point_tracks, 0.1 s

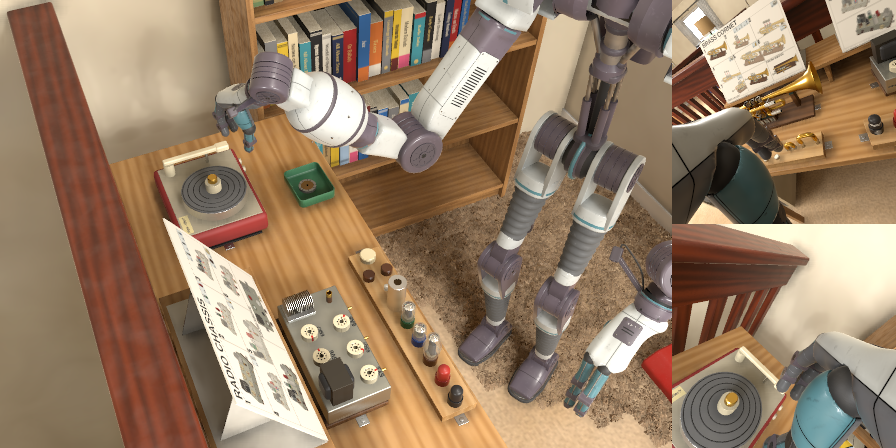R -223 -202 1704, -1 66 75, -64 -58 50, 56, tips 22 20 153, 33 96 155, 9 97 154. L 468 276 1343, 1 66 75, 68 -55 48, 119, tips 21 14 152, 30 -130 154, 6 -130 154. Base. Camera 1404, 0 -66 -75
0: (232.8, 93.3, 1.614)
1: (247.4, 143.6, 1.685)
2: (228.2, 126.3, 1.723)
3: (0.022, 0.020, 0.153)
4: (0.033, 0.096, 0.155)
5: (0.009, 0.097, 0.154)
10: (612.4, 339.5, 1.253)
11: (613.4, 351.3, 1.377)
12: (574.1, 401.5, 1.309)
13: (0.021, 0.014, 0.152)
14: (0.030, -0.130, 0.154)
15: (0.006, -0.130, 0.154)
base: (0.000, 0.000, 0.000)

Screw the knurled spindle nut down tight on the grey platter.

0: (253.7, 85.6, 1.603)
1: (270.7, 136.0, 1.674)
2: (245.4, 119.8, 1.711)
3: (0.021, 0.017, 0.153)
4: (0.033, 0.099, 0.155)
5: (0.009, 0.100, 0.155)
10: (612.4, 339.7, 1.253)
11: (613.3, 351.5, 1.376)
12: (574.1, 401.7, 1.309)
